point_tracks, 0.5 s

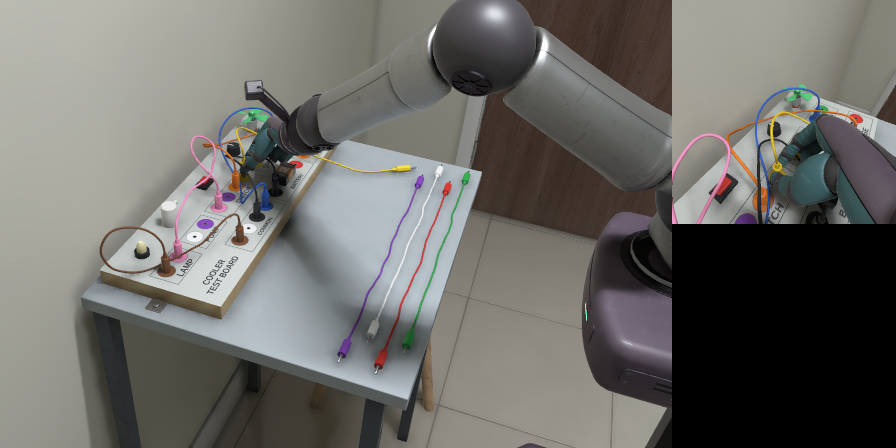R -150 -101 1195, -62 59 52, 7 -62 78, 0, tips 16 37 124, 17 58 125, 6 45 63, -10 43 56, -22 42 51. Base. Camera 1534, 7 -79 -61
0: (288.0, 116.2, 1.132)
1: (245.2, 166.5, 1.187)
2: (247.3, 160.0, 1.202)
3: (0.016, 0.037, 0.124)
4: (0.017, 0.058, 0.125)
5: (0.006, 0.045, 0.063)
6: (-0.010, 0.043, 0.056)
7: (-0.022, 0.042, 0.051)
base: (0.000, 0.000, 0.000)

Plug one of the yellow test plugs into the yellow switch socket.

0: (274.2, 104.7, 1.123)
1: (243.7, 164.4, 1.181)
2: (246.6, 155.2, 1.203)
3: (0.015, 0.030, 0.124)
4: (0.015, 0.062, 0.125)
5: (0.006, 0.043, 0.071)
6: (-0.010, 0.041, 0.063)
7: (-0.021, 0.039, 0.058)
